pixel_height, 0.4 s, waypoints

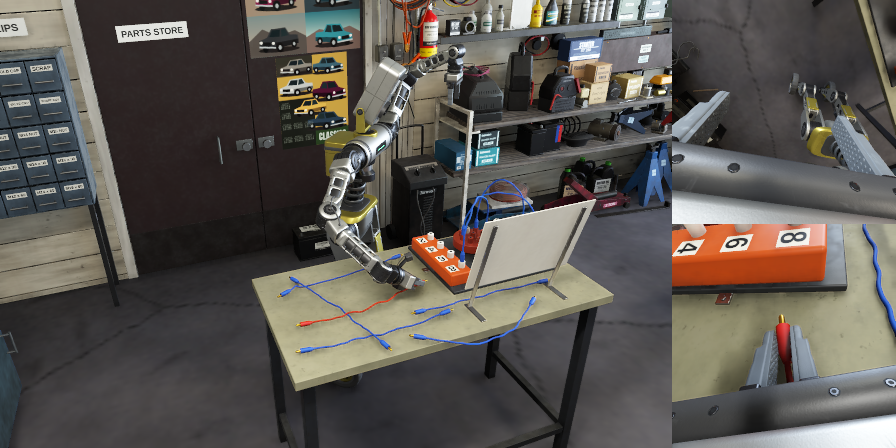R 268 1107 1693, 71 53 47, 57 -3 -82, 15. L 512 631 2463, 0 100 0, -42 0 -91, 110. Base. Camera 1151, -2 45 89, 100 4 0

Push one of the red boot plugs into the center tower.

R420257116479481500485 L452098520500500500500 B500500500
